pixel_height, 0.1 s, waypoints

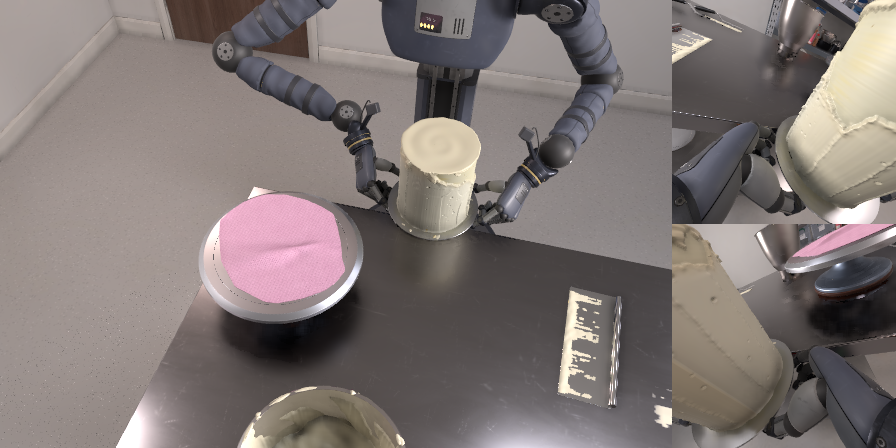R 114 1040 978, 80 54 -28, -41 15 -90, 52, tips 15 1 124, 14 92 125, 6 44 74, -10 40 66, -21 39 60. L 262 1041 933, -81 54 21, 15 -15 98, 53, tips 15 0 124, 14 -92 125, 6 -43 74, -10 -40 66, -21 -39 60. Camera 1034, -2 76 65, 100 3 0

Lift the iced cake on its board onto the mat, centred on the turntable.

R400192001494500503501t507499500i501500500m500500501r500500500l500500499 L468205001494500501499t505500500i501500500m500500500r500500500l500500500
